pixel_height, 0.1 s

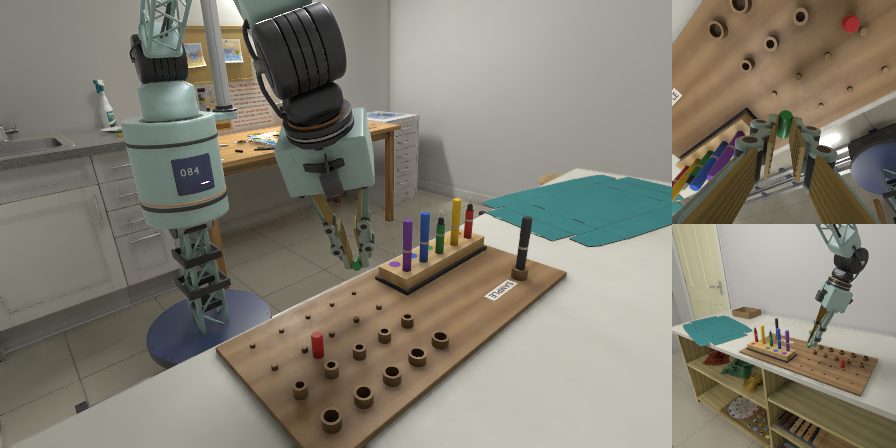R 17 309 606, 17 93 33, -98 14 12, 16. Base. Camera 440, -2 39 92, 100 5 0

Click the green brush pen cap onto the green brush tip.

R361235155481495496484 B500500500
